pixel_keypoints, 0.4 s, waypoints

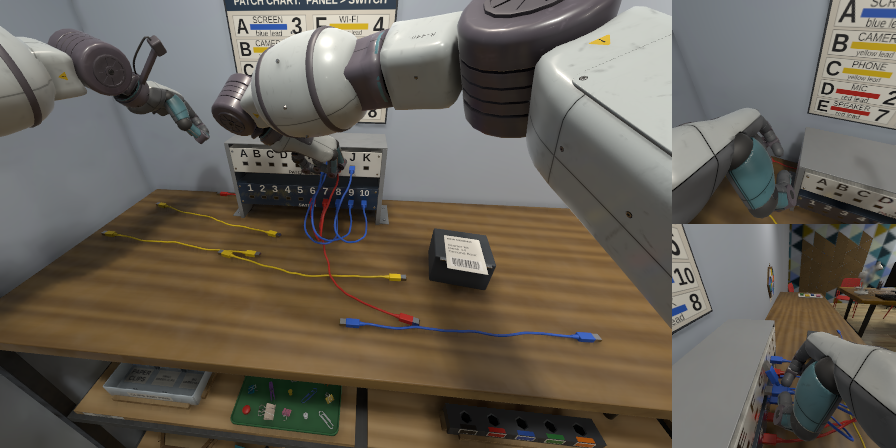R -27 -126 687, 16 45 88, 96 14 -24, 3, tips 23 39 134, 27 68 138, 9 55 78. L -324 -217 684, 51 55 66, 42 51 -75, 14, tips 24 -34 133, 26 -82 135, 9 -54 93. Base. Head -5 34. Camera 453, 0 -83 -56

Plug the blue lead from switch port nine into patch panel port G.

R477373500486424499491425501t501507498i501492496m500500500 L327309500372372504371367496t500500500i499500499m500500499 B500500500 E500500
